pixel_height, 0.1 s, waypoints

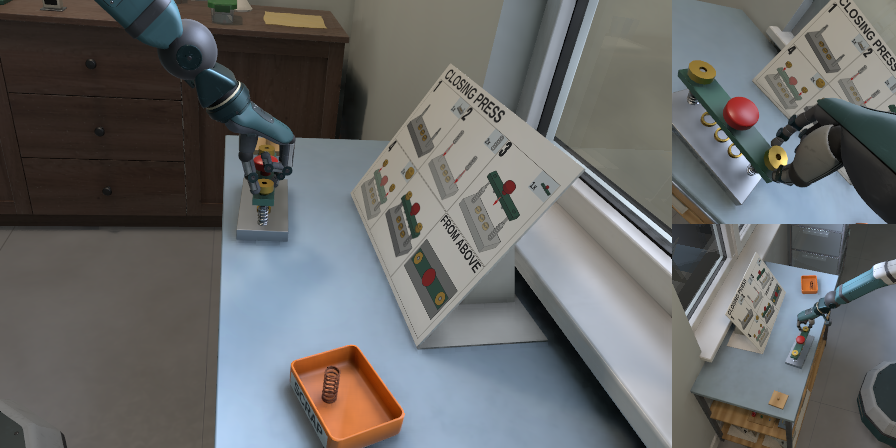R -71 403 780, 0 100 0, 96 0 28, 9, tips 4 29 125, 25 62 126, 6 44 70. Camera 502, 5 51 86, 99 -10 0

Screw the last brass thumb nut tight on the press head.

R264181100500502500491t514510497i493491496m500500500
